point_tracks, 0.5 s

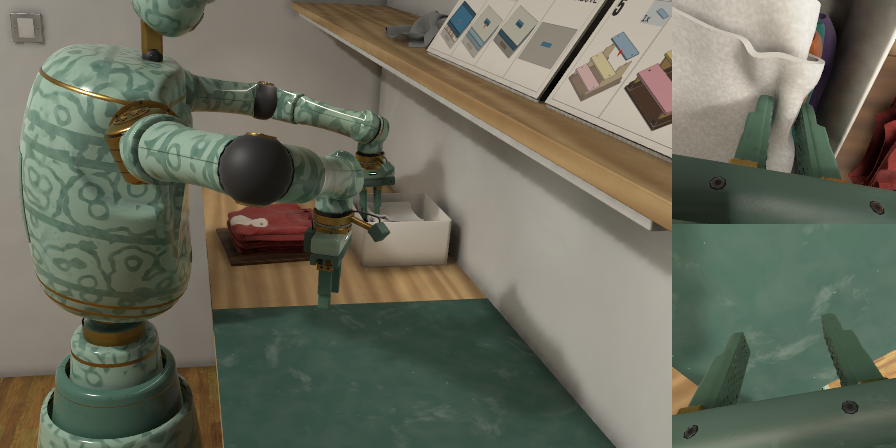R -12 120 1269, -5 94 35, -22 33 -92, 60. L 84 -28 1804, 2 93 36, -98 9 -18, 20. Base. Camera 693, 5 -94 -35
0: (331.7, 227.4, 1.227)
1: (333.0, 283.2, 1.306)
2: (322.6, 302.4, 1.232)
10: (369.1, 164.3, 1.760)
11: (361.4, 212.2, 1.800)
12: (377.2, 210.7, 1.807)
base: (0.000, 0.000, 0.000)

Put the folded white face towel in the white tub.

0: (331.6, 227.3, 1.227)
1: (332.9, 283.1, 1.306)
2: (322.5, 302.3, 1.232)
10: (368.2, 160.8, 1.756)
11: (358.6, 208.6, 1.795)
12: (374.4, 207.8, 1.803)
